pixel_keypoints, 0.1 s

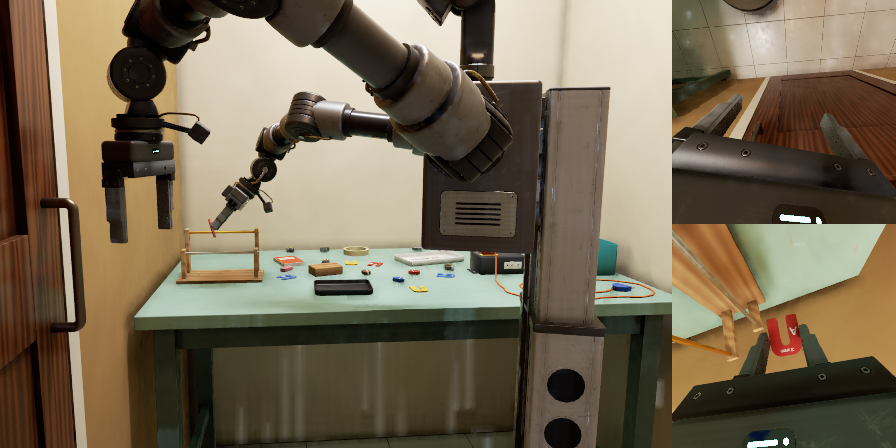R -341 3 1573, -64 77 -6, 10 0 -99, 42. L -272 4 783, 0 99 15, -21 15 -97, 110. Base. Camera 416, 0 -99 -15

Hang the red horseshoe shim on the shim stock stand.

R408465523381509521380512528 L304376500 B500500500
